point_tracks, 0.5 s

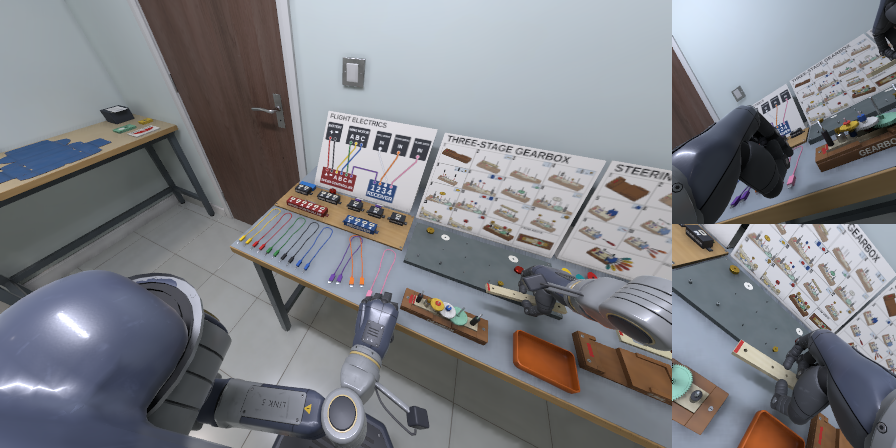R 423 171 506, 1 69 72, 35 -68 64, 7, tips 18 31 107, 18 62 108, 7 45 63, -10 43 56, -22 42 51. L 130 193 521, 39 0 92, -19 98 9, 0, tips 21 -44 80, 18 -48 125, 6 -43 74, -10 -40 66, -22 -38 60. Base. Camera 573, 0 -71 -70
0: (560.1, 270.0, 0.419)
1: (523.2, 304.1, 0.497)
2: (521.0, 293.2, 0.515)
3: (0.018, 0.031, 0.107)
4: (0.018, 0.062, 0.108)
5: (0.007, 0.045, 0.063)
6: (-0.010, 0.043, 0.056)
7: (-0.022, 0.042, 0.051)
10: (380.3, 328.5, 0.411)
11: (390.1, 310.1, 0.522)
12: (391.9, 302.0, 0.520)
13: (0.021, -0.044, 0.080)
14: (0.018, -0.048, 0.125)
15: (0.006, -0.043, 0.074)
16: (-0.010, -0.040, 0.066)
17: (-0.022, -0.038, 0.060)
base: (0.000, 0.000, 0.000)

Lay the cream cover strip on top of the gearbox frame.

0: (551.5, 269.2, 0.420)
1: (516.0, 301.9, 0.500)
2: (514.7, 294.0, 0.513)
3: (0.017, 0.034, 0.104)
4: (0.019, 0.056, 0.106)
10: (382.0, 329.2, 0.410)
11: (391.5, 310.6, 0.521)
12: (393.3, 302.5, 0.520)
13: (0.021, -0.044, 0.081)
14: (0.017, -0.049, 0.125)
15: (0.006, -0.043, 0.075)
16: (-0.010, -0.041, 0.066)
17: (-0.022, -0.039, 0.061)
